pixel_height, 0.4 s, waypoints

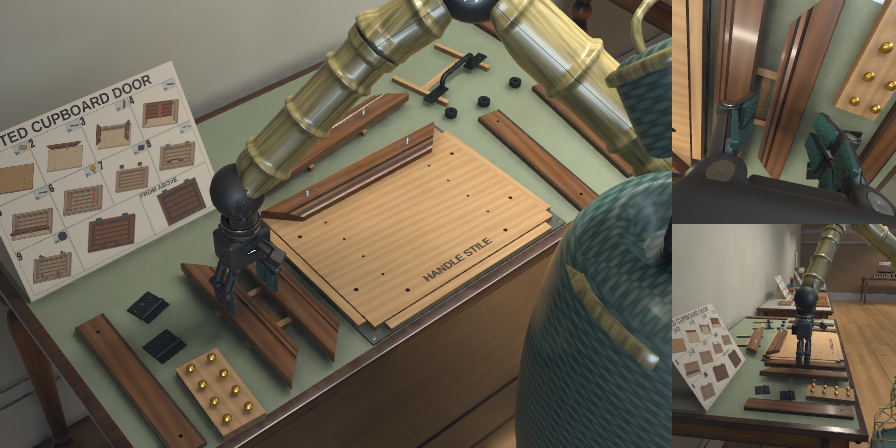R -143 1278 1130, 0 100 0, -80 1 -60, 72. Base. Camera 1361, 1 70 71, 100 -1 0

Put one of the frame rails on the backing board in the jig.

R245310030499498500500 B500500500
